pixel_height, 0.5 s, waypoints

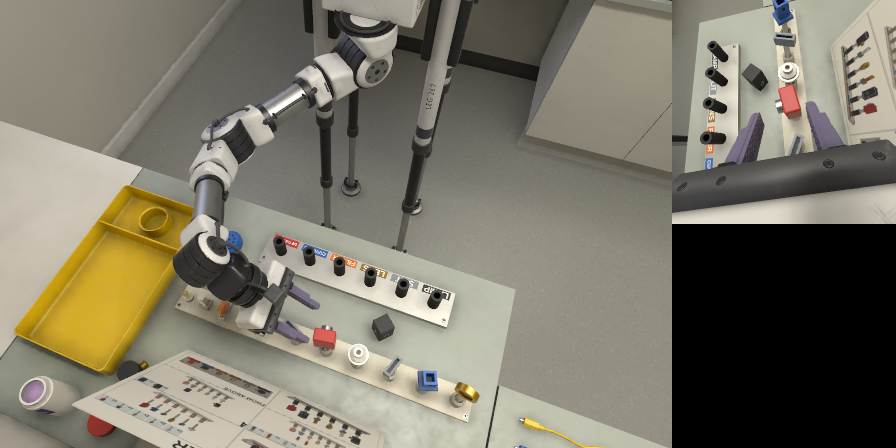R -63 757 246, 65 74 -18, -28 1 -96, 52. Base. Camera 903, -1 86 50, 100 1 0

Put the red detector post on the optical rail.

R304326139499490501500 B500500500
